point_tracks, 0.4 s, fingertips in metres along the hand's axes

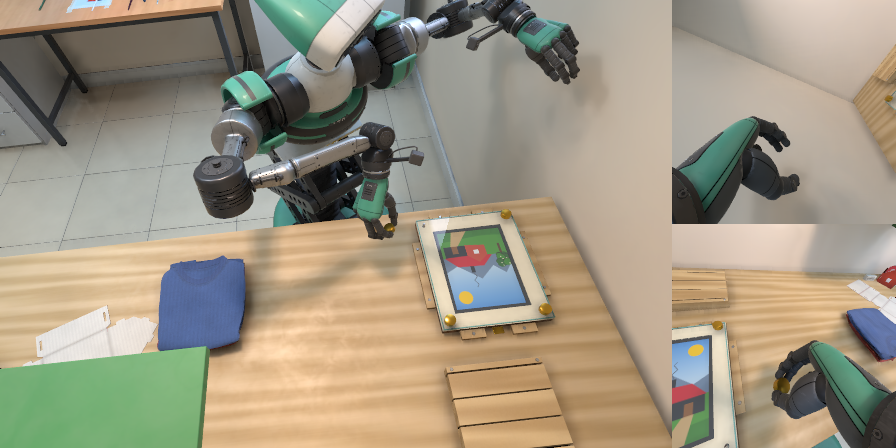R 126 9 963, 44 55 71, -53 79 -29, 16, tips 15 30 124, 23 60 124, 6 62 125, -10 43 56, -22 42 51. L 496 -326 906, 65 71 25, -1 -32 95, 43, tips 15 -18 125, 24 -76 125, 6 -76 125, -10 -41 66, -21 -39 60. Base. Camera 922, -6 -56 -82
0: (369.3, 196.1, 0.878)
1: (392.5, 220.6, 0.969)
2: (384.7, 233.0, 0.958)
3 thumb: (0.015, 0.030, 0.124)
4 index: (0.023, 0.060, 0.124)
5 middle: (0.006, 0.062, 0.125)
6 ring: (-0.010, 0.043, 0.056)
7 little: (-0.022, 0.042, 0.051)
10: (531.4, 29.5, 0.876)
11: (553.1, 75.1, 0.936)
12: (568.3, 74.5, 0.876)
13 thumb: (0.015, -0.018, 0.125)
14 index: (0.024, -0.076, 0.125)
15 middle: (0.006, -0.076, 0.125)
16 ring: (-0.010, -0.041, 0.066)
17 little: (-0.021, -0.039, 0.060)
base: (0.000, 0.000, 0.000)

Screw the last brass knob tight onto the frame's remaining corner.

0: (402.2, 185.1, 0.894)
1: (408.3, 211.7, 0.997)
2: (407.7, 219.1, 0.986)
3 thumb: (0.017, 0.049, 0.118)
4 index: (0.022, 0.052, 0.122)
5 middle: (0.005, 0.051, 0.121)
6 ring: (-0.011, 0.043, 0.056)
7 little: (-0.022, 0.041, 0.052)
10: (531.4, 29.7, 0.876)
11: (553.1, 75.3, 0.936)
12: (568.3, 74.8, 0.876)
13 thumb: (0.015, -0.017, 0.125)
